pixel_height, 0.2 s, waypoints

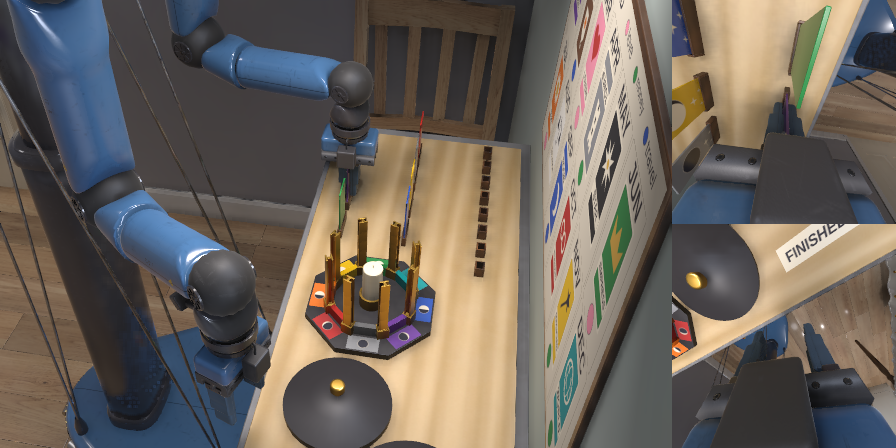R -131 874 586, 0 100 0, -50 0 -87, 54. L 21 939 1088, 0 100 1, -98 0 19, 6. Base. Camera 989, 0 69 72, 100 0 0

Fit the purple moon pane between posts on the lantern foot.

L349177071500499500494 B500500500
